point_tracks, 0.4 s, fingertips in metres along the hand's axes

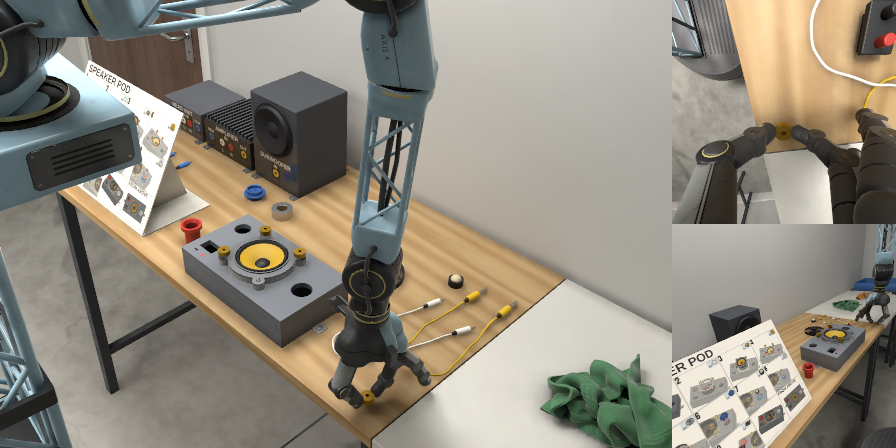R 54 289 1255, 0 81 59, 83 -32 45, 18, tips 0 -22 175, 30 101 174, 0 19 177, -30 102 173. Base. Camera 996, 0 -82 -58
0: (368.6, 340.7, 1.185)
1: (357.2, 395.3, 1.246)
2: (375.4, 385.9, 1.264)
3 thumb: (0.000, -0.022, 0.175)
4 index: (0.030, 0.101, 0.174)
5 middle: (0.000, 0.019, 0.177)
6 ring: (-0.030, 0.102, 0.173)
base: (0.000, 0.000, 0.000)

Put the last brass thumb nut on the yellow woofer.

0: (340.7, 292.5, 1.198)
1: (334.3, 346.6, 1.264)
2: (346.5, 342.4, 1.272)
3 thumb: (0.000, -0.010, 0.171)
4 index: (0.030, 0.098, 0.175)
5 middle: (0.000, 0.001, 0.170)
6 ring: (-0.030, 0.096, 0.176)
